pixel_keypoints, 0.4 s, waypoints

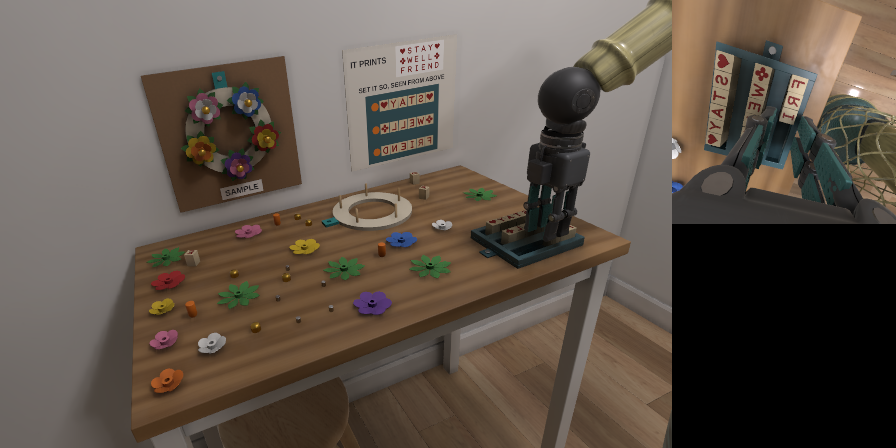R 389 0 777, 9 88 47, 38 40 -83, 31. Base. Camera 1235, -9 -88 -46

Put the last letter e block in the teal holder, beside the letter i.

R670387498653474497671490496 B500500500
